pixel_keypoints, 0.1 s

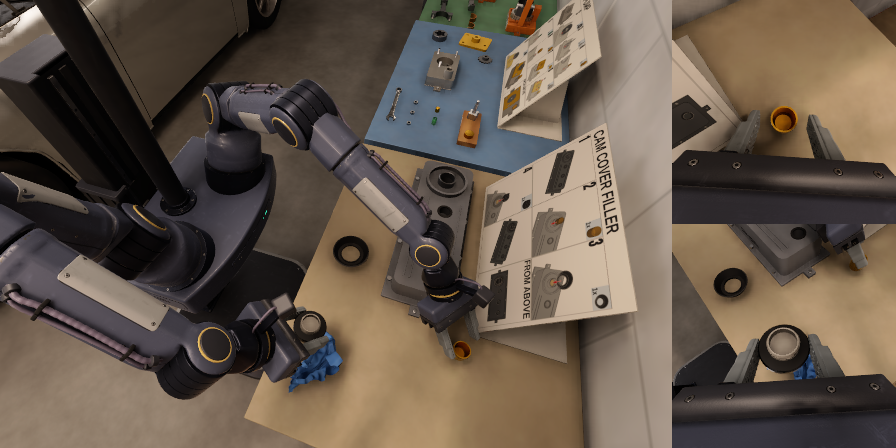R -46 177 596, 52 8 85, 62 64 -45, 55. L 245 230 679, 35 87 34, -84 45 -30, 55. Base. Camera 739, 0 -56 -83

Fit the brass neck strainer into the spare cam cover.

R423674500462631496484674504 L610609509610698507638666507 B500500500
